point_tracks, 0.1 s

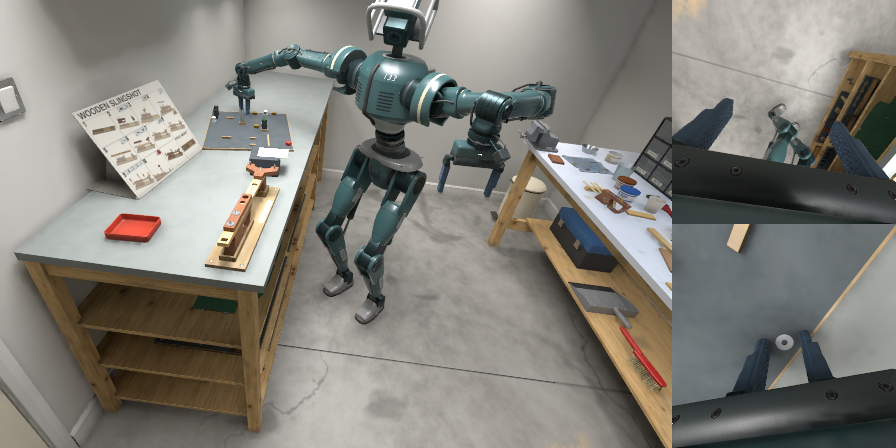R -481 -594 1876, -11 81 57, -82 -40 41, 35. L 325 -88 903, -10 80 59, -99 -10 -3, 110. Base. Camera 690, 10 -81 -58
0: (242.8, 86.6, 1.808)
1: (247.3, 111.6, 1.865)
2: (240.0, 108.8, 1.887)
10: (479.1, 144.0, 0.833)
11: (438.1, 185.6, 0.901)
12: (488.6, 190.8, 0.905)
base: (0.000, 0.000, 0.000)

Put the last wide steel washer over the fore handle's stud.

0: (242.8, 86.9, 1.809)
1: (247.3, 111.8, 1.866)
2: (240.0, 109.0, 1.888)
10: (479.1, 144.0, 0.833)
11: (438.0, 185.6, 0.901)
12: (488.6, 190.8, 0.905)
